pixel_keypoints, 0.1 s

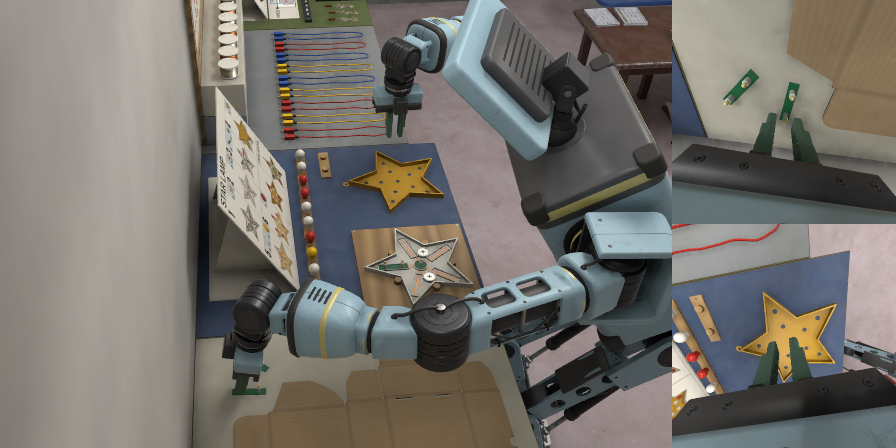R 143 -227 1903, -2 74 67, 98 -10 14, 16. L -177 291 1448, -22 73 65, 3 67 -74, 22. Base. Camera 1222, 1 -74 -67

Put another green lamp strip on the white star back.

R561298500 L412677503403751503404723503 B500500500
